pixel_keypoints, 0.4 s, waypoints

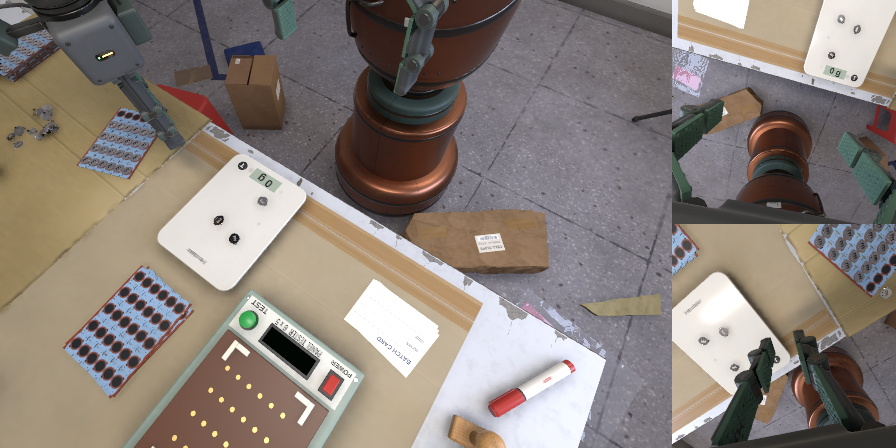R -257 -146 475, 2 40 92, -56 -75 34, 28. L 7 -175 334, 2 41 91, -82 -51 25, 138. Camera 1247, -2 -42 -91

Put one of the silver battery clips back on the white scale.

R334405555374493540369454543 L505091499448212499570297499
